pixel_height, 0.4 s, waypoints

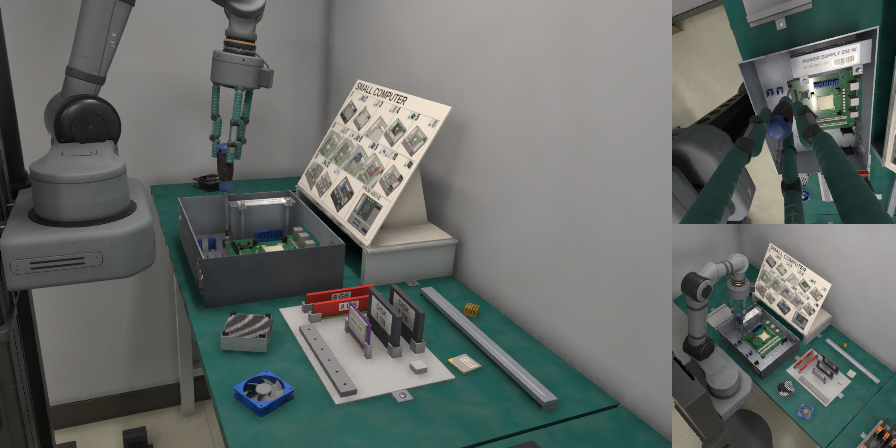R -209 277 1125, -11 99 -7, 62 12 78, 36. Base. Camera 491, 2 35 94, 100 -5 0

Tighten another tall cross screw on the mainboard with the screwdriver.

R226152214502394500464 B500500500
